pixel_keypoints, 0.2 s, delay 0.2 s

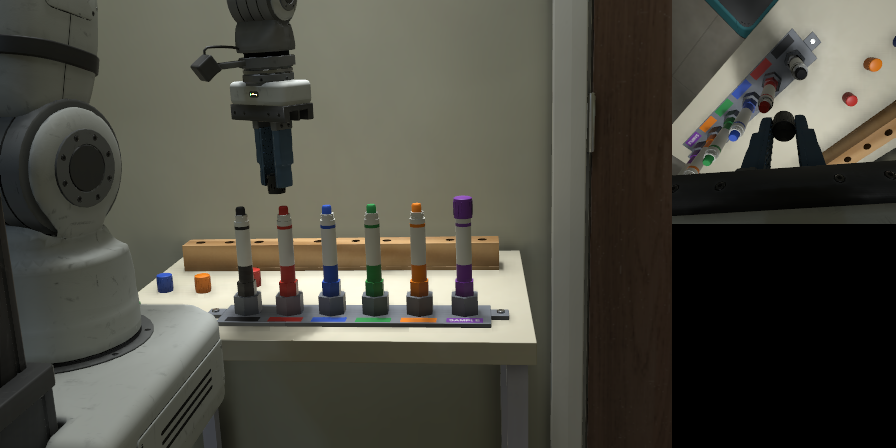R -76 -61 1044, 6 97 23, -66 -13 74, 21. Base. Camera 353, -5 -97 -23

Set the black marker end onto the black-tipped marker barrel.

R395292490414436494393434485 B500500500
